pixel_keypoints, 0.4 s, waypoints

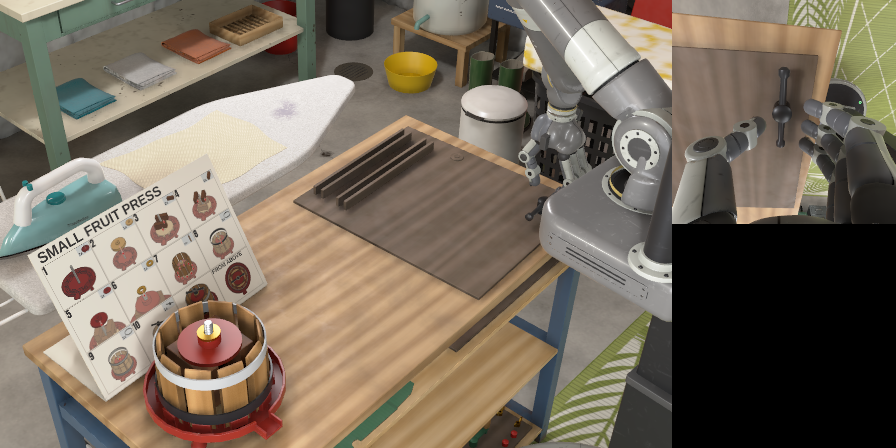R 479 -91 2059, 1 80 60, 76 39 -52, 47, tips 0 -37 176, 30 34 178, 0 34 178, -30 34 179. Base. Camera 1266, 0 -79 -61

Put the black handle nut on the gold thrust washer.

R716383507695441508723460506t500500500i500500500m500500500r500500500 B500500500
